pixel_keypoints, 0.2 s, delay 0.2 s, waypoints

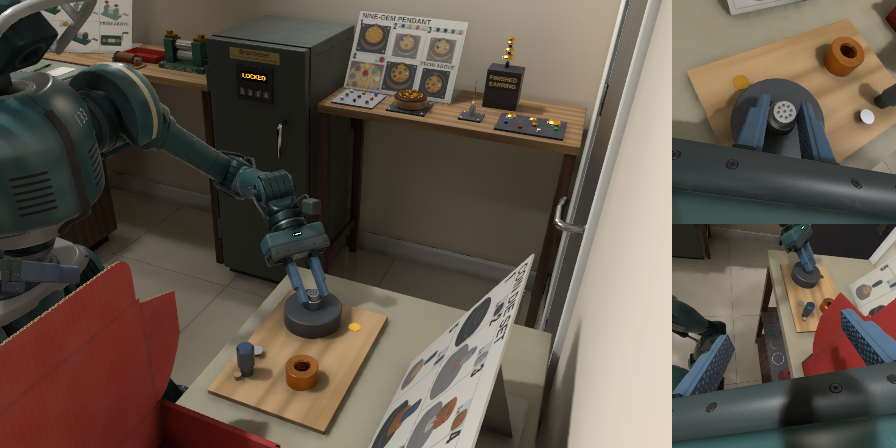R -365 68 735, 56 14 82, 83 -14 -55, 110. L -40 123 1048, 35 90 -25, -87 22 -44, 29. Camera 700, 3 -87 -50

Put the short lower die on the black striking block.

R118571500 L454518505466614507487605503
